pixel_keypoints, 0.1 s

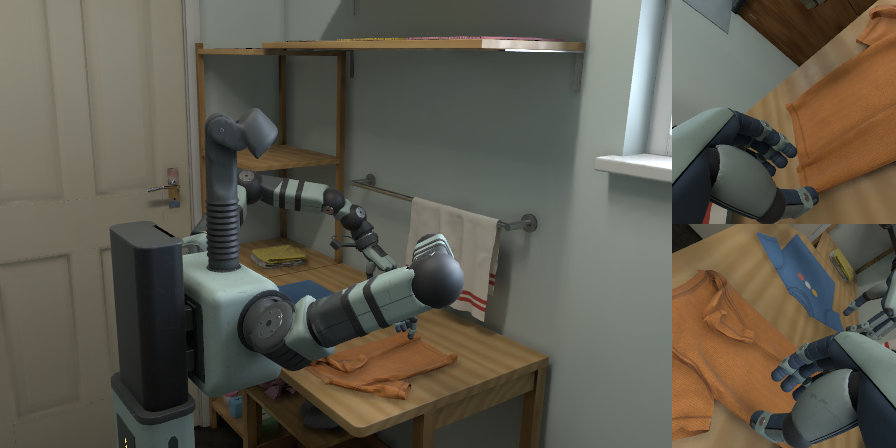R 154 237 1447, -1 97 24, -42 -22 88, 30, tips 12 19 104, 18 61 105, 3 61 105, -11 61 102. L 114 172 1684, -2 97 25, -82 -16 55, 30, tips 12 -18 104, 17 -60 105, 3 -61 105, -10 -61 102. Base. Camera 726, 1 -97 -25

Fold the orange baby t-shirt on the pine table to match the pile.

R573580504576662506566652502t500500500i500500500m500500500r500500500 L542532495535597494548602496t500500500i500500500m500501500r500501500 B500500500
